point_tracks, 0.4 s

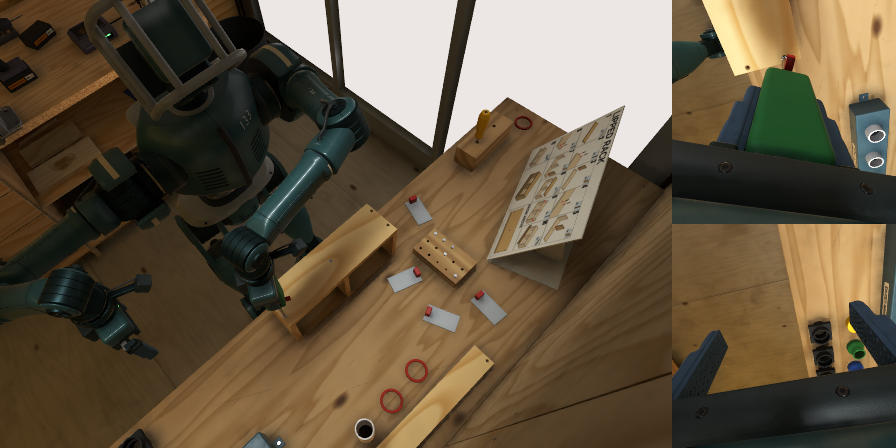R -385 203 842, 9 48 87, 69 61 -40, 110. L -132 144 904, 8 49 87, 26 83 -49, 42. Base. Camera 1147, -8 -48 -87
0: (98.8, 309.8, 0.738)
1: (116.9, 306.2, 0.869)
2: (151.1, 354.1, 0.816)
10: (256.7, 270.0, 0.800)
11: (273.4, 307.2, 0.889)
12: (267.8, 279.7, 0.919)
base: (0.000, 0.000, 0.000)

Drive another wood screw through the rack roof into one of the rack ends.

0: (99.2, 311.1, 0.738)
1: (117.2, 307.1, 0.868)
2: (151.5, 355.2, 0.816)
10: (258.7, 273.9, 0.812)
11: (274.4, 307.6, 0.904)
12: (270.2, 284.8, 0.930)
